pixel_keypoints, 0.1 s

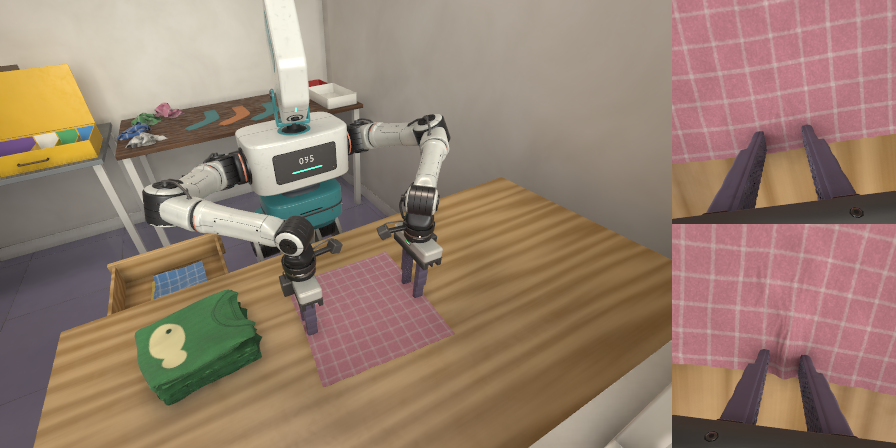R -64 232 774, 6 81 58, 38 52 -76, 34. L 197 159 848, 6 81 58, -38 -52 76, 42. Base. Camera 1450, -6 -81 -59

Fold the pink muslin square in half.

R466594499469636496476658503 L579539499569581495580602504 B500500500
